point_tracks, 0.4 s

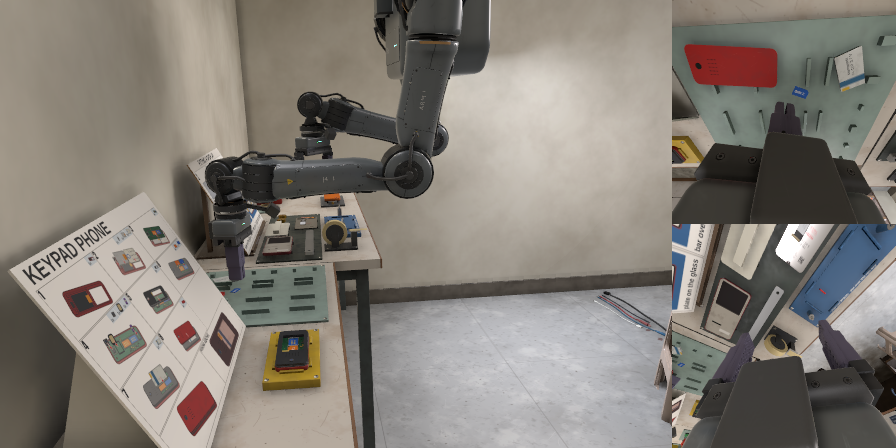R -59 -126 1527, 5 97 24, 68 -21 70, 94. L -209 104 1134, 5 97 23, 18 -24 95, 3. Base. Camera 1213, -5 -97 -24
0: (311.6, 136.0, 1.498)
1: (299.6, 181.7, 1.487)
2: (328.1, 175.6, 1.567)
10: (230.4, 216.8, 1.106)
11: (237.7, 270.5, 1.144)
12: (233.9, 273.9, 1.123)
base: (0.000, 0.000, 0.000)

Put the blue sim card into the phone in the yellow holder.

0: (311.6, 136.0, 1.498)
1: (299.6, 181.7, 1.487)
2: (328.1, 175.6, 1.566)
10: (227.5, 222.6, 1.134)
11: (236.2, 274.3, 1.175)
12: (230.0, 278.4, 1.151)
